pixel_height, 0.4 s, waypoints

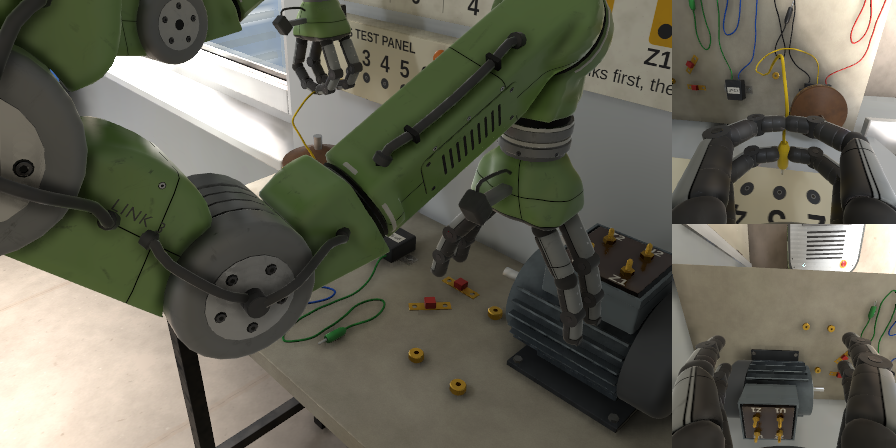R 162 370 483, 0 100 0, -70 0 71, 126, tips 18 -74 147, 18 74 147, -18 74 147, -18 -74 147. L -24 344 987, 5 100 -8, -66 9 74, 0, tips 19 6 130, 18 -5 130, -18 -11 129, -18 11 129. Base. Camera 577, -1 52 85, 100 3 0

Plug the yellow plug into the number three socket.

R510286207500500500500 L330091235501500499500t500487491i500519487m500518489r500482489 B500500500
